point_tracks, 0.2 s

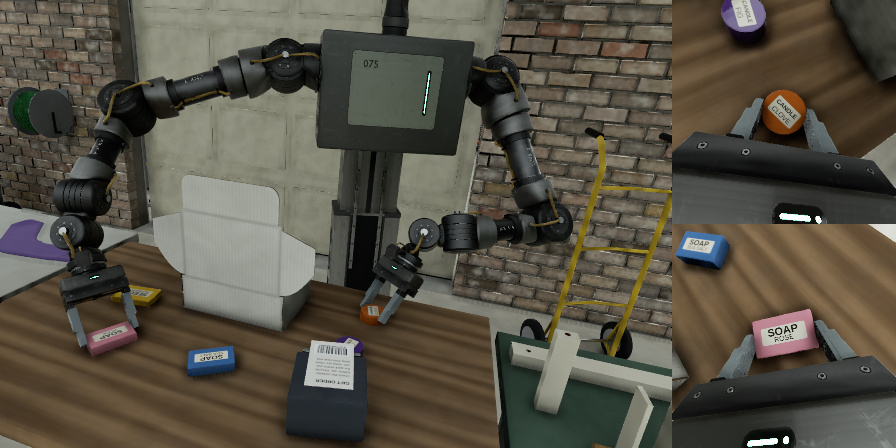R -445 210 810, 39 91 -16, -72 20 -66, 81. L 89 199 950, -56 83 -4, -54 -33 77, 56. Base. Camera 531, 7 -93 -35
0: (89.8, 273.4, 0.828)
1: (135.0, 320.9, 0.844)
2: (78.7, 340.0, 0.776)
10: (402.3, 266.0, 0.955)
11: (363.6, 301.5, 0.979)
12: (384.0, 317.8, 0.920)
base: (0.000, 0.000, 0.000)

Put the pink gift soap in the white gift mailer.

0: (89.8, 273.9, 0.829)
1: (133.8, 321.8, 0.842)
2: (80.1, 340.1, 0.778)
10: (402.3, 266.0, 0.955)
11: (364.1, 302.0, 0.978)
12: (383.4, 317.3, 0.922)
